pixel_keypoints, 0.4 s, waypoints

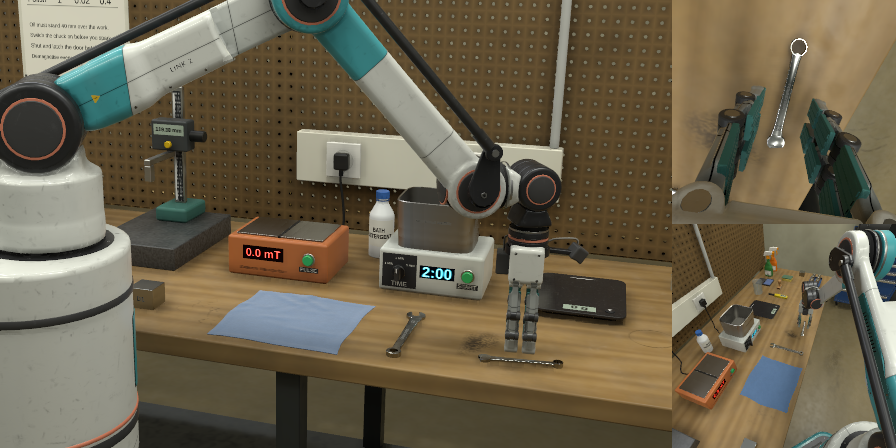R 303 181 1455, -2 96 27, -20 26 -94, 46. Camera 617, 2 -96 -27

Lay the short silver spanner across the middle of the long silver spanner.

R689586506682679501683698510
